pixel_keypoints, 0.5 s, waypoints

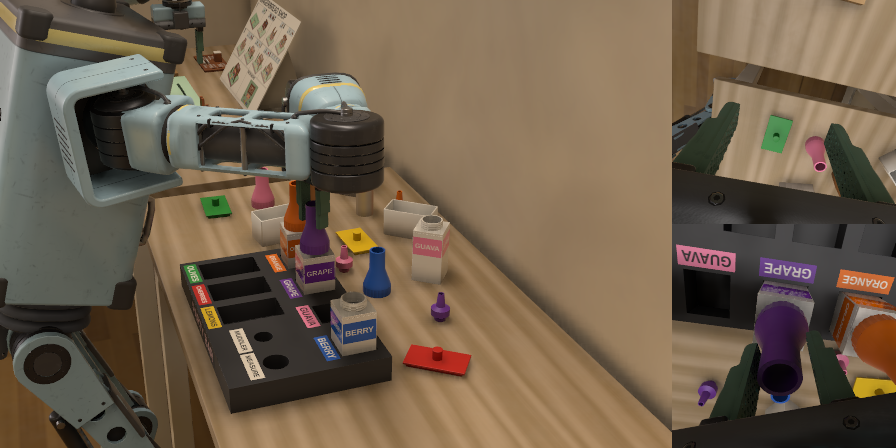R -39 -12 1545, 1 90 43, -64 -32 70, 37. L -344 -367 2020, 0 90 43, 95 -14 29, 71. Base. Camera 829, -1 -90 -43

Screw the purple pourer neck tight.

R475390500485494503468482497 L342173500 B500500500
